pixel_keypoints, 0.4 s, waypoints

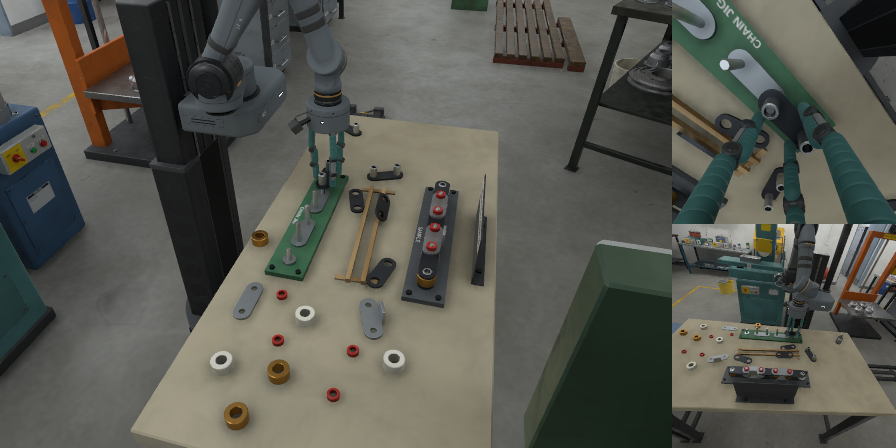R -17 -126 1246, 1 78 63, -97 -16 20, 52. Base. Camera 1581, -1 -78 -62

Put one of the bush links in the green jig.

R492373512504438512481433510
